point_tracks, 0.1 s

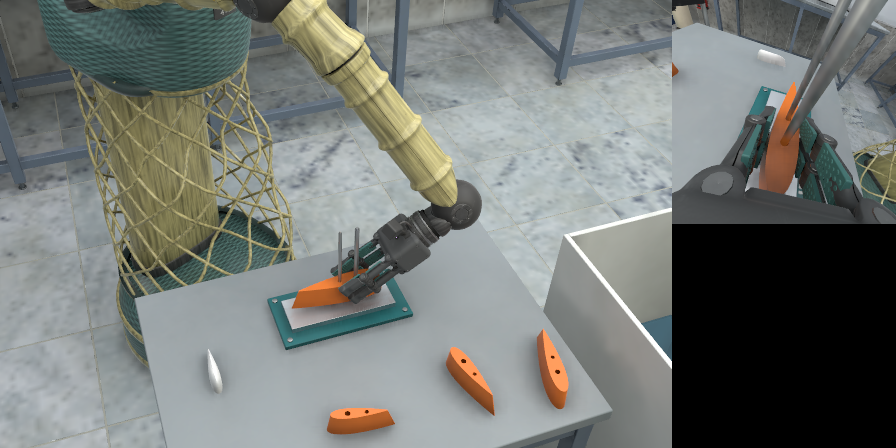R 25 102 1424, -79 59 19, -31 -64 70, 33. Camera 1104, 0 -74 -68
0: (403.7, 241.1, 1.402)
1: (354.3, 291.2, 1.406)
2: (344.4, 270.3, 1.443)

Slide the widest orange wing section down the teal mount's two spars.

0: (402.7, 245.3, 1.410)
1: (350.4, 288.3, 1.426)
2: (346.8, 280.4, 1.440)
